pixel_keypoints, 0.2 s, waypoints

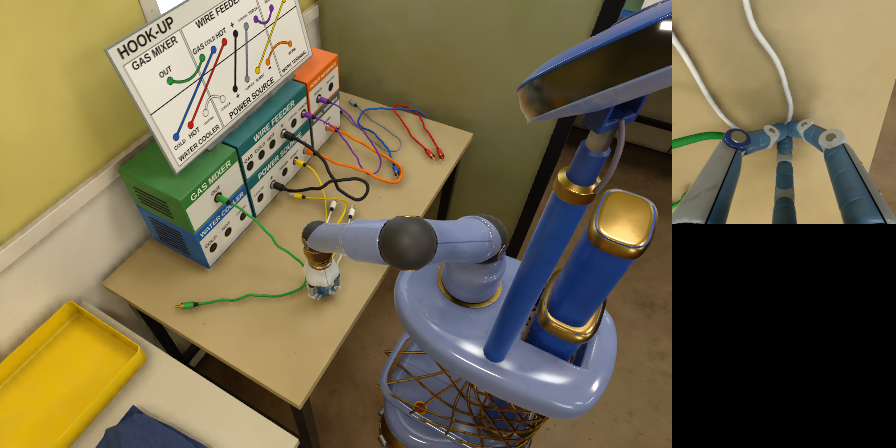R -35 181 1284, 2 60 80, 40 72 -56, 0, tips 0 -4 144, 7 6 147, -7 5 147. Base. Camera 1911, -4 -64 -76

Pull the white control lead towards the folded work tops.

R484579484485609485487617485t500505497i498497499m502497499
